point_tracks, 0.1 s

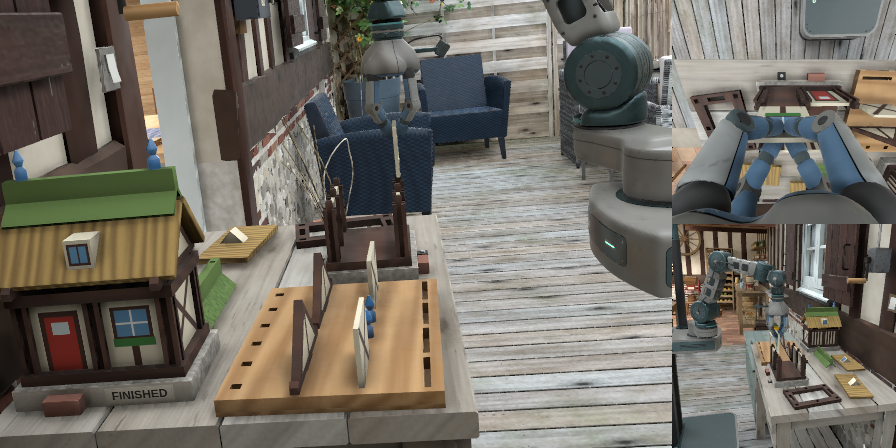R 109 -180 1459, 9 97 24, -75 22 -62, 10, tips 0 -14 156, 14 0 157, 0 15 157, -15 0 156. Base. Camera 460, -10 -96 -25
0: (388.7, 60.1, 1.430)
1: (399.1, 124.7, 1.468)
2: (387.8, 127.0, 1.450)
3: (0.000, -0.014, 0.156)
4: (0.014, 0.000, 0.157)
5: (0.000, 0.015, 0.157)
6: (-0.015, 0.000, 0.156)
base: (0.000, 0.000, 0.000)

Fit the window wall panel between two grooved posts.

0: (388.6, 60.0, 1.429)
1: (397.1, 125.0, 1.465)
2: (389.5, 126.6, 1.452)
3: (0.000, -0.003, 0.150)
4: (-0.007, 0.001, 0.144)
5: (0.000, -0.007, 0.144)
6: (0.005, 0.001, 0.144)
